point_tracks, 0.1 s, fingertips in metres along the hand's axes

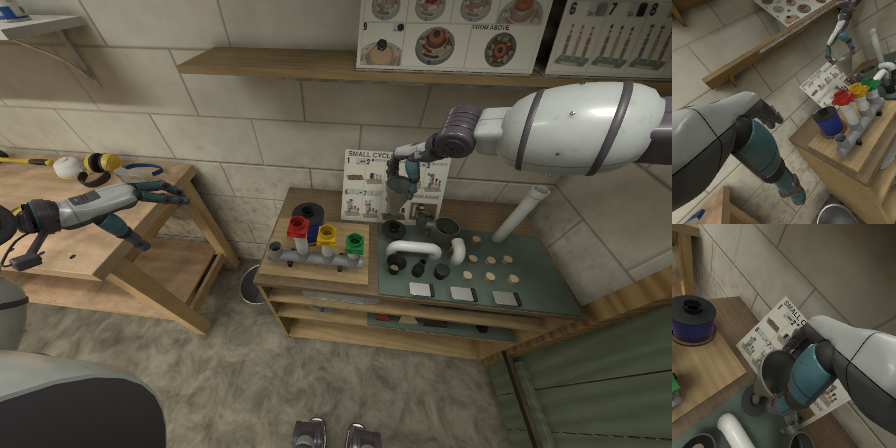R 209 -130 722, 0 65 76, -34 -71 61, 88, tips 21 4 154, 30 113 155, 6 112 154. L -435 -7 562, 24 34 91, -54 83 -17, 119, tips 21 14 152, 30 -130 154, 6 -130 154. Base. Camera 755, 0 -66 -75
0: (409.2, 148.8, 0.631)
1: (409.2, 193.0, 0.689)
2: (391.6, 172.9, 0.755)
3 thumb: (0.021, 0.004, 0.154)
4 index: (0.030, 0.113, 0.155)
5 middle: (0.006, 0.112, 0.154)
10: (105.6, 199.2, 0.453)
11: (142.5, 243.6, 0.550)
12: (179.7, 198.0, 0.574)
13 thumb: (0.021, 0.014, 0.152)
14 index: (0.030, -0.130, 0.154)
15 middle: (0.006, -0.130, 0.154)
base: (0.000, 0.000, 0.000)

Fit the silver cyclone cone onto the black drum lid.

0: (390.0, 146.3, 0.628)
1: (390.4, 189.3, 0.691)
2: (376.1, 172.2, 0.747)
3 thumb: (0.024, 0.041, 0.150)
4 index: (0.029, 0.089, 0.154)
5 middle: (0.007, 0.099, 0.153)
10: (105.5, 199.5, 0.453)
11: (142.5, 243.8, 0.550)
12: (179.6, 198.1, 0.574)
